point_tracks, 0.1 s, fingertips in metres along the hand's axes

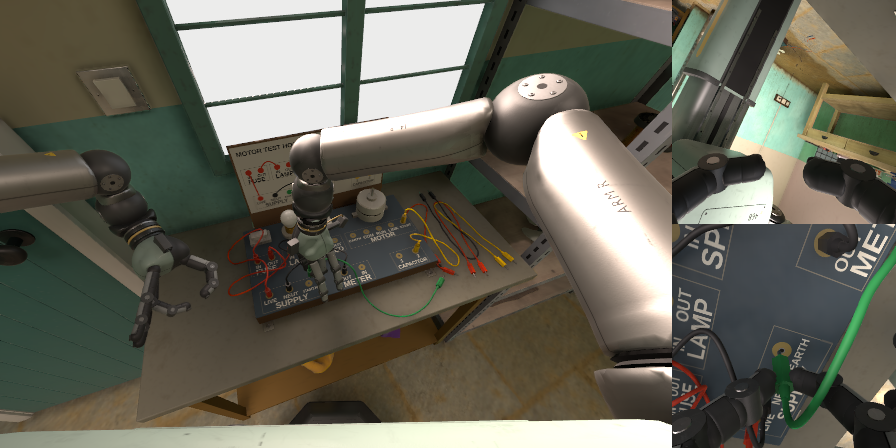R -61 109 636, -9 72 69, 68 55 -48, 5, tips 0 -13 144, 23 79 145, 0 10 145, -23 78 145. L -253 146 486, 64 76 -6, 53 -39 75, 22, tips 0 21 129, 23 -96 135, 0 -19 131, -23 -101 131. Base. Head -1 50. Camera 657, 0 -64 -77
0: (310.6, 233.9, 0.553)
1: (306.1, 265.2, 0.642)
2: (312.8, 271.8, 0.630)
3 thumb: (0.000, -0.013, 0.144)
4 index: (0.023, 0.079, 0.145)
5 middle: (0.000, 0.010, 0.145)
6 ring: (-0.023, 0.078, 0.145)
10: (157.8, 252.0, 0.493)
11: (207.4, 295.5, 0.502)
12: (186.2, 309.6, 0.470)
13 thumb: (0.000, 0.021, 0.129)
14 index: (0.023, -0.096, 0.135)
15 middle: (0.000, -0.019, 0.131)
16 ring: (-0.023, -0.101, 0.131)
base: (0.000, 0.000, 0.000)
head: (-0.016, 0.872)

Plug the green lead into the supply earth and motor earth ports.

0: (309.8, 234.4, 0.556)
1: (306.1, 266.9, 0.642)
2: (311.3, 272.1, 0.632)
3 thumb: (0.000, 0.014, 0.129)
4 index: (0.023, 0.078, 0.145)
5 middle: (0.000, -0.027, 0.120)
6 ring: (-0.023, 0.077, 0.146)
14 index: (0.023, -0.100, 0.131)
16 ring: (-0.023, -0.103, 0.129)
